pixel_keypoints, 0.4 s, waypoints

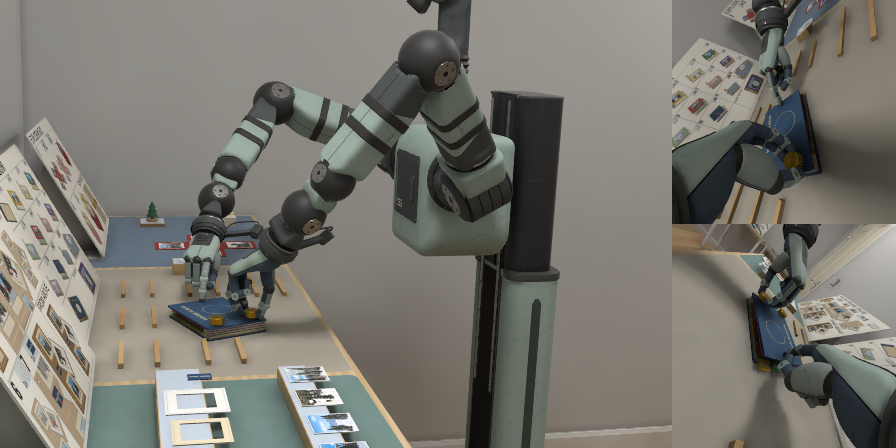R -237 130 1637, -6 100 -2, -12 -2 -99, 0, tips 28 66 79, 24 92 102, 5 34 54, -8 31 49. L -137 141 1493, -4 98 20, 89 12 -43, 17, tips 13 -25 104, 21 -55 105, 5 -53 105, -9 -35 48. Base. Camera 469, 3 -98 -19

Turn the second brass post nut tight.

R372514501369612503366614503t499501500i498490503m500500500r500500500 L417521500416631498415625502t502482494i498511496m500508497r500501501 B500500500
